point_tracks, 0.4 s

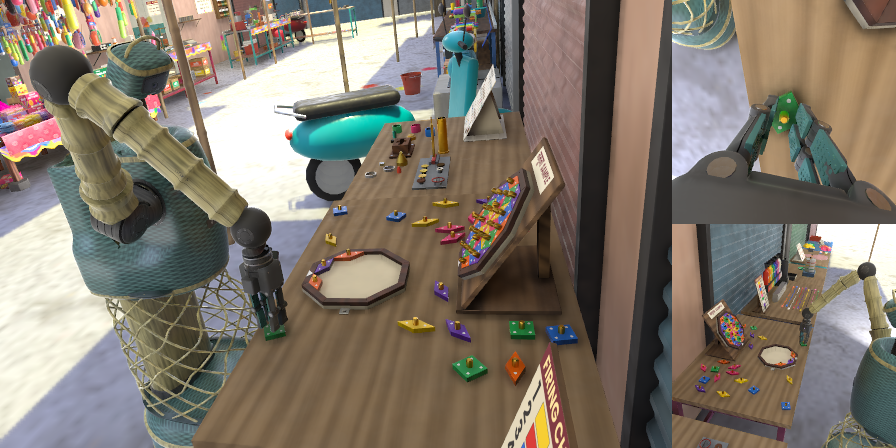R -147 216 1202, 14 90 41, 83 12 -55, 26. Base. Camera 707, -15 -90 -41
0: (260.4, 271.9, 1.153)
1: (263.2, 314.9, 1.215)
2: (278.5, 319.2, 1.190)
base: (0.000, 0.000, 0.000)

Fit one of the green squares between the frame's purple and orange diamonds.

0: (261.0, 274.4, 1.157)
1: (263.8, 317.2, 1.218)
2: (279.1, 321.5, 1.193)
